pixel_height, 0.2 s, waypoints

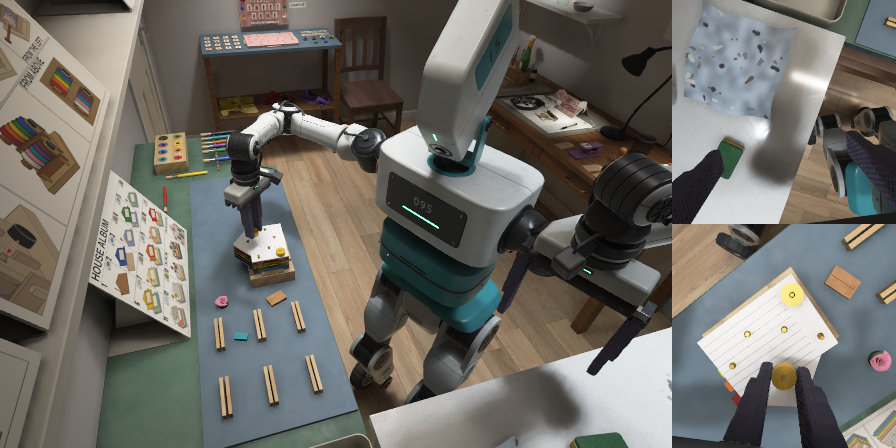R -204 758 845, 0 100 0, -47 0 -88, 25. L 325 509 355, 0 100 0, -68 0 73, 128. Base. Camera 912, 2 65 76, 100 -3 0

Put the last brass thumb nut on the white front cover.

R251240156500473500475 L547332403 B500500500
